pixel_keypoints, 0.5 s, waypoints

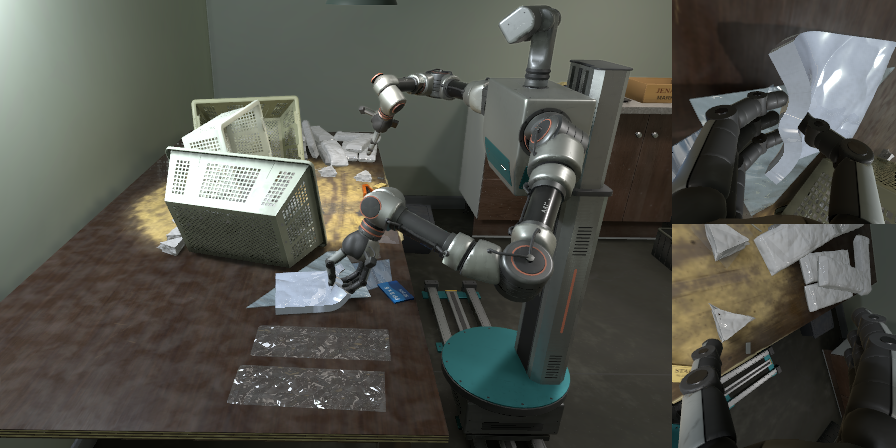R 148 -341 1988, -21 39 90, 27 -86 43, 126, tips 0 -75 145, 23 74 147, 0 74 147, -23 74 147. L 10 147 1263, -46 83 32, -88 -38 -28, 15, tips 0 20 144, 23 -6 143, 0 -12 145, -23 -5 143. Base. Camera 1429, 1 -91 -41

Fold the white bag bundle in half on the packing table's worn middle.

R546342500t500500500i500500500m500500500r500500500 L520503484492560485499565482t500471486i500510496m500516494r500508496 B500500500
